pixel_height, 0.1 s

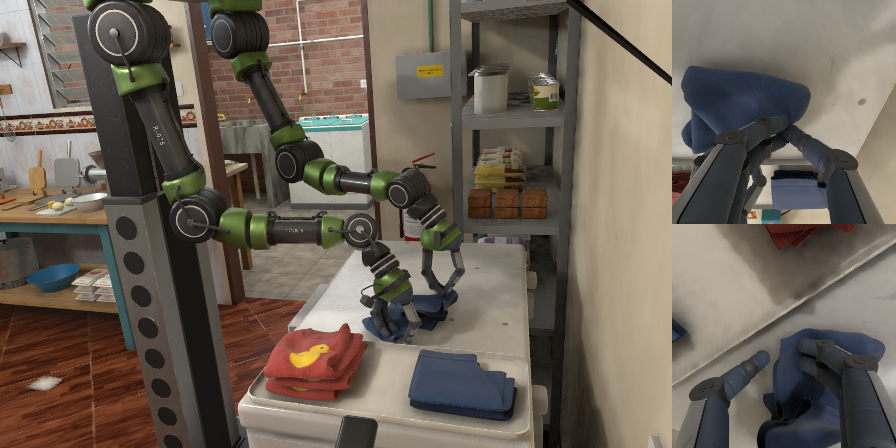R 85 579 1007, 6 100 7, -70 -1 72, 30, tips 0 -24 145, 12 23 146, -12 23 146. L 196 515 1081, -2 98 -18, 93 -4 -36, 0, tips 0 8 146, 12 -4 146, -12 -3 147. Base. Camera 598, -3 30 95, 100 9 0

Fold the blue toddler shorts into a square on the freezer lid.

R397333016500500500501t500500500i500500501m500501500 L442286082t500482492i500511495m500513494 B500500500
